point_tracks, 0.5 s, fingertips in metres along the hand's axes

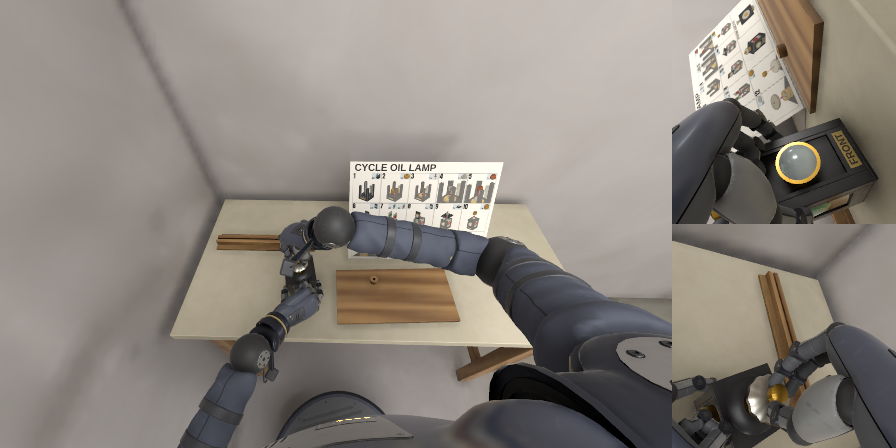R -94 87 637, 0 63 77, -78 -49 40, 9, tips 14 35 123, 24 60 125, 5 59 124, -10 41 57, -22 41 51. L -90 167 683, -17 -39 90, -98 15 -12, 44, tips 14 -8 124, 14 -89 125, 6 -45 63, -10 -43 56, -22 -41 51. Camera 709, 0 -63 -78
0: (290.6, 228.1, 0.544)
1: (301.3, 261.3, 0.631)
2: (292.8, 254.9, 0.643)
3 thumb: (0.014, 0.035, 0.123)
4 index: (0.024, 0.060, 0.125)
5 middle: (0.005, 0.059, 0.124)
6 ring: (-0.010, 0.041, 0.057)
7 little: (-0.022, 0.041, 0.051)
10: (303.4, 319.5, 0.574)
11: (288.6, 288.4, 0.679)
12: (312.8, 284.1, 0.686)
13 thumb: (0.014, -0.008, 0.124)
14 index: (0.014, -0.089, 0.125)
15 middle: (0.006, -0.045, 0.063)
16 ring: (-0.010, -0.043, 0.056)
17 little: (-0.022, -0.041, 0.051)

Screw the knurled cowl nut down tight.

0: (289.4, 227.8, 0.543)
1: (296.0, 261.1, 0.630)
2: (295.8, 254.1, 0.643)
4 index: (0.024, 0.061, 0.125)
6 ring: (-0.010, 0.042, 0.056)
7 little: (-0.021, 0.041, 0.051)
10: (303.3, 319.4, 0.575)
11: (291.5, 287.9, 0.681)
12: (310.0, 284.7, 0.686)
13 thumb: (0.016, -0.029, 0.123)
14 index: (0.016, -0.069, 0.125)
16 ring: (-0.011, -0.042, 0.056)
17 little: (-0.021, -0.041, 0.051)
